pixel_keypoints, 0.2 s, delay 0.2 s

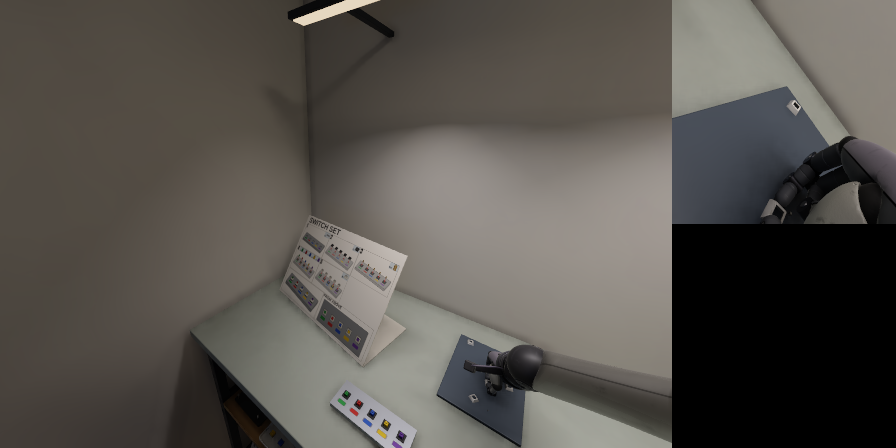R 357 373 572, -5 92 39, 45 -32 84, 5, tips 15 25 91, 16 48 92, 6 36 60, -8 34 53. Base. Camera 562, 0 -93 -36

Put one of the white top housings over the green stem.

R668676495652737501651727490t500503499i501496498m500500497r500500498 B500500500
